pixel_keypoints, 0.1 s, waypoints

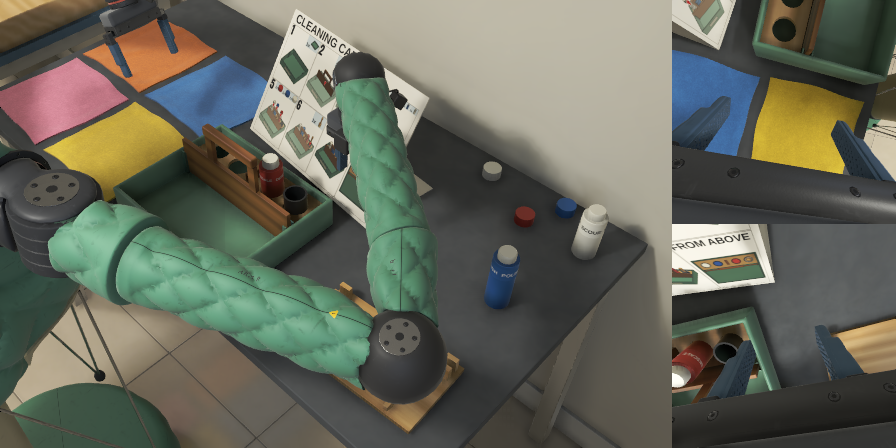R 39 -95 1381, 1 69 72, 71 51 -49, 65. L -393 -348 1581, 30 83 47, -68 53 -50, 110. Base. Camera 1929, 0 -69 -72

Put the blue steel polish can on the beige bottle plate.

R569368478546427480582462479 L290172500289273500339235500 B500500500
